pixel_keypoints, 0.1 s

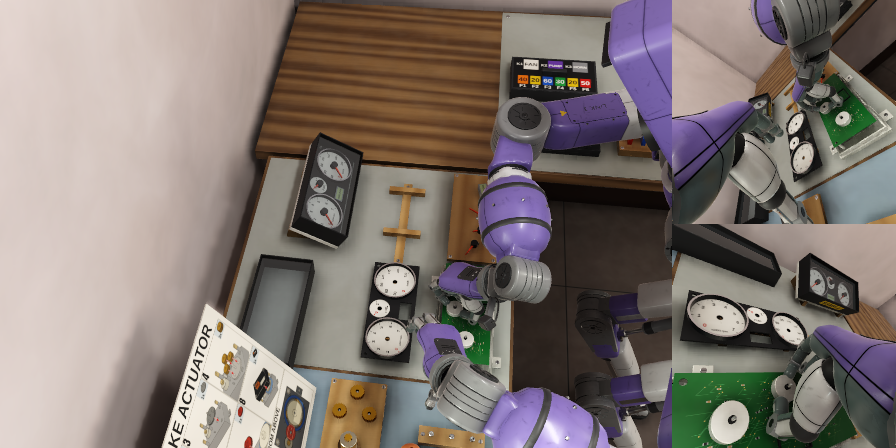R 219 158 1370, 6 60 80, -72 -53 45, 14, tips 18 26 107, 18 66 108, 6 45 63, -10 43 56. L 146 222 1168, -21 47 86, -1 88 -48, 96, tips 15 12 123, 21 -106 124, 4 -106 125, -13 -107 122. Camera 1996, -6 -60 -80

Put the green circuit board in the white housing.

R622573500621630502613621498t500510496i501489495m500500500r500500500 L618671500
